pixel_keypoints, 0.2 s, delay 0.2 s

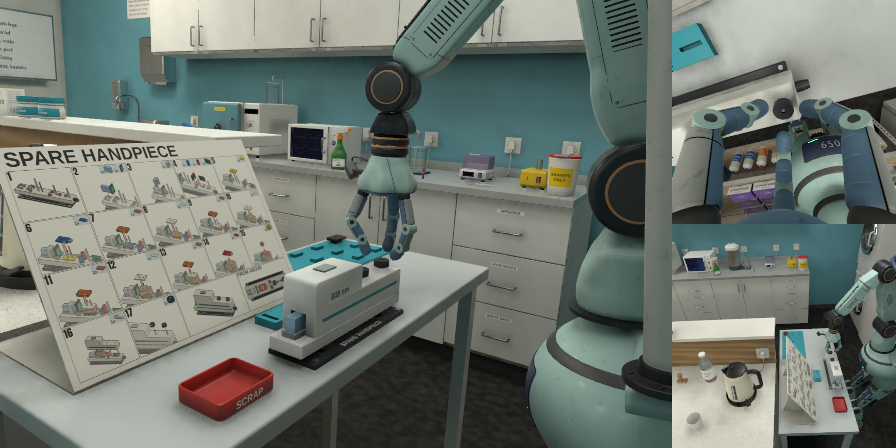R 77 37 864, -5 98 22, 99 1 16, 38, tips 0 -27 147, 23 14 147, -24 14 147. Base. Camera 327, 4 -98 -22

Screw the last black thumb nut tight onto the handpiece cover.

R560371486530481485578483489t500489500i510505500m491505499
